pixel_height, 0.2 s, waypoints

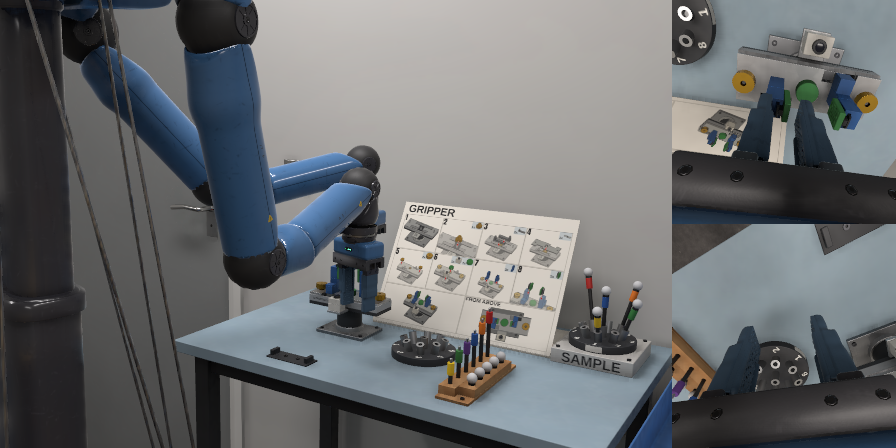R 48 418 1437, 0 100 1, -65 -1 76, 50. L 61 392 1633, 1 100 0, -83 1 56, 24. Base. Camera 549, 0 18 98, 100 -1 0

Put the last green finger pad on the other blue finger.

R357300131501500499500 L361265155500500500501 B500500500
